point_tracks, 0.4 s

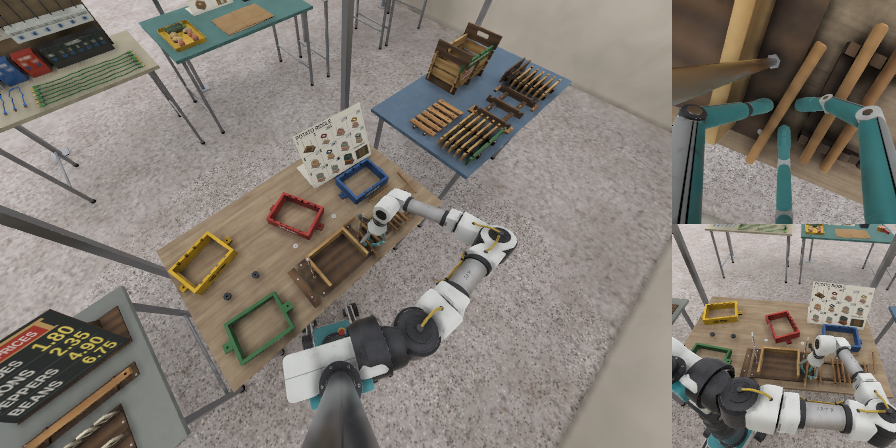R 163 90 1102, -9 50 86, 83 -45 35, 29, tips 0 -21 199, 18 10 200, -18 10 199. Base. Camera 1054, 0 -44 -90
0: (374.1, 229.6, 0.999)
1: (364.3, 243.6, 1.094)
2: (372.0, 238.9, 1.111)
3: (0.000, -0.021, 0.199)
4: (0.018, 0.010, 0.200)
5: (-0.018, 0.010, 0.199)
base: (0.000, 0.000, 0.000)

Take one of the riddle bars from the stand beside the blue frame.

0: (374.2, 229.8, 0.999)
1: (365.1, 243.2, 1.096)
2: (371.2, 239.5, 1.109)
3: (0.000, -0.016, 0.199)
4: (0.013, 0.007, 0.200)
5: (-0.014, 0.007, 0.199)
